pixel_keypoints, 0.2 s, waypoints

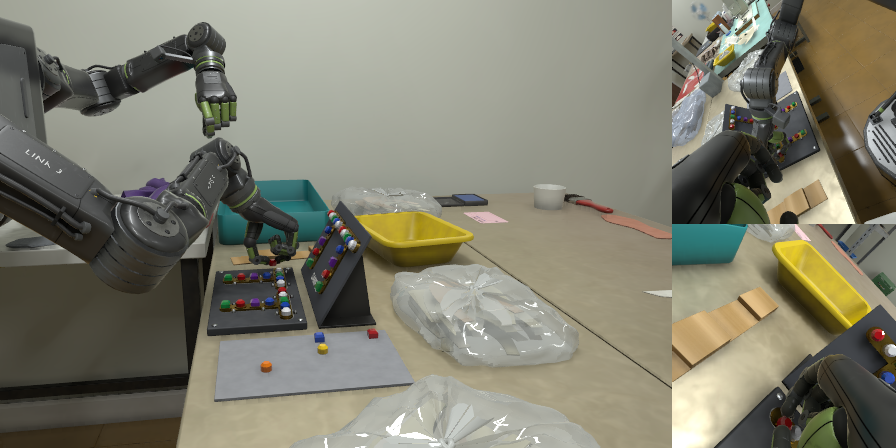R -113 77 1024, -1 97 23, 88 -10 47, 2, tips 18 33 106, 18 58 108, 7 43 69, -10 40 62, -21 39 56. L -258 -173 1151, 0 97 24, -31 -23 92, 17, tips 17 -25 106, 17 -70 108, 6 -44 74, -10 -40 66, -21 -39 59. Base. Camera 1098, 0 -97 -23

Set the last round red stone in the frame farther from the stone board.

R441466505437563507446561504t500500499i500498499m500500501r500500500l500500501 L370282500372371502374373497i500500500m500500500r500500500l500499499 B500500500
